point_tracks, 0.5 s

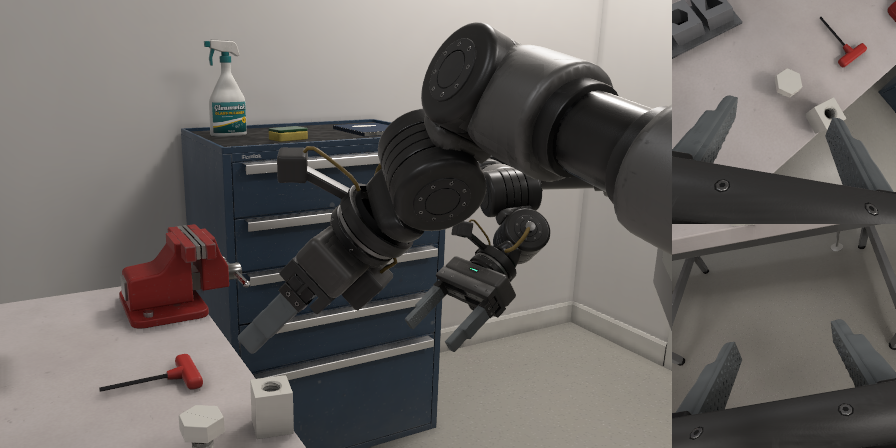R 144 156 940, -70 65 -28, -54 -23 81, 80. L -54 87 601, -61 62 49, 40 -29 87, 79. Camera 435, 0 -97 -26
0: (484.2, 273.7, 0.974)
1: (456.1, 341.6, 0.900)
2: (410.9, 317.1, 0.981)
10: (357.9, 237.2, 0.542)
11: (300.8, 294.9, 0.644)
12: (250.3, 338.4, 0.558)

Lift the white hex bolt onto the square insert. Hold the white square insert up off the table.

0: (451.5, 284.4, 0.865)
1: (404.0, 359.1, 0.804)
2: (370.4, 330.1, 0.887)
10: (285.4, 244.7, 0.610)
11: (251.1, 317.7, 0.698)
12: (216.9, 360.5, 0.611)
